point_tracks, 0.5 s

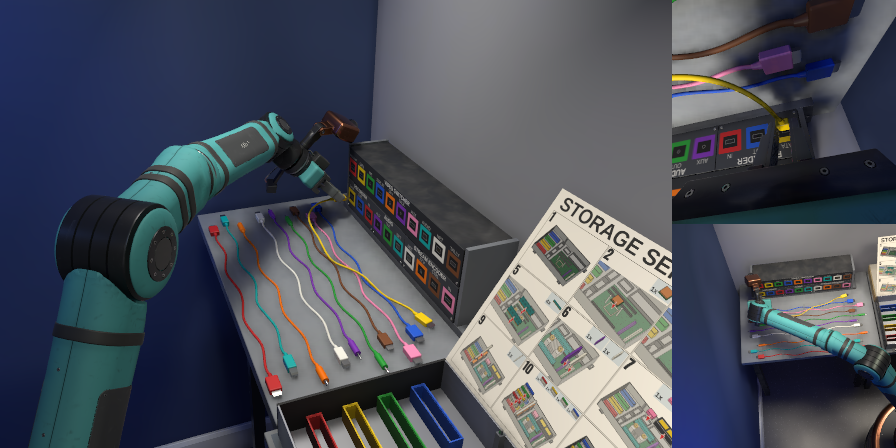R 2 -68 1327, 64 51 57, -37 -45 81, 16. Camera 641, 2 -88 -48
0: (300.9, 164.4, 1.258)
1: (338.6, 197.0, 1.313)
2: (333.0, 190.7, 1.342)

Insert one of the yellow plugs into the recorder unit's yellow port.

0: (303.4, 164.2, 1.259)
1: (339.7, 195.3, 1.320)
2: (336.5, 191.8, 1.336)
